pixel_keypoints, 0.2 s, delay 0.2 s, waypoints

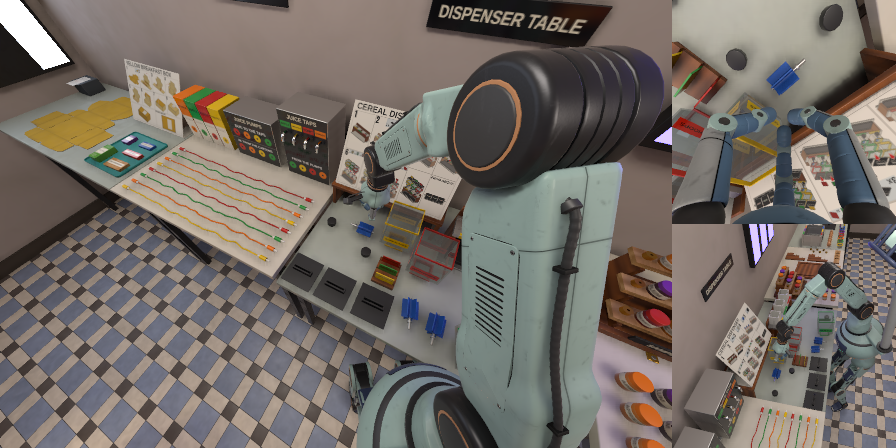R 120 -48 754, 4 42 91, 13 -90 41, 15, tips 0 -19 145, 12 7 145, -12 7 145. Base. Camera 721, 0 -58 -81

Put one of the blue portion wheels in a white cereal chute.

R531461556528494550532478550t500500501i505503502m496502502 B501500500
